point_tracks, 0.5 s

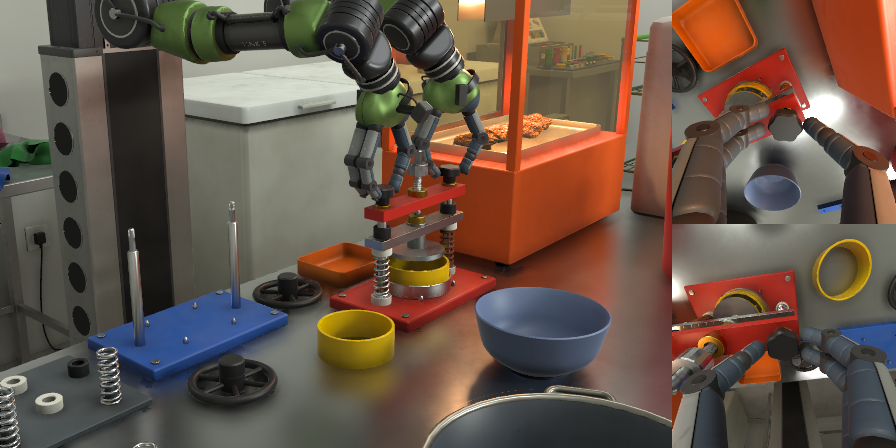R 66 -56 1183, -1 96 28, -69 20 -70, 36, tips 0 -28 145, 12 26 146, -12 25 146. L 177 -92 1308, -1 96 29, 96 -7 28, 36, tips 0 29 145, 12 -23 146, -12 -26 147. Base. Camera 488, 0 -96 -29
0: (382.9, 100.1, 1.150)
1: (393.6, 180.8, 1.203)
2: (368.0, 187.3, 1.164)
3: (0.000, -0.028, 0.145)
4: (0.012, 0.026, 0.146)
5: (-0.012, 0.025, 0.146)
10: (450.7, 88.6, 1.273)
11: (462.9, 163.7, 1.316)
12: (430.4, 165.7, 1.301)
13: (0.000, 0.029, 0.145)
14: (0.012, -0.023, 0.146)
15: (-0.012, -0.026, 0.147)
base: (0.000, 0.000, 0.000)

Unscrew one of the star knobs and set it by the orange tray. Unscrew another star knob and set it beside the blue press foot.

0: (382.6, 99.7, 1.150)
1: (400.1, 184.4, 1.179)
2: (363.6, 182.8, 1.190)
3: (0.000, -0.026, 0.145)
4: (0.012, 0.025, 0.146)
5: (-0.012, 0.024, 0.146)
10: (451.4, 88.5, 1.273)
11: (458.8, 166.6, 1.295)
12: (438.2, 163.0, 1.320)
13: (0.000, 0.018, 0.143)
14: (0.012, -0.014, 0.144)
15: (-0.012, -0.016, 0.145)
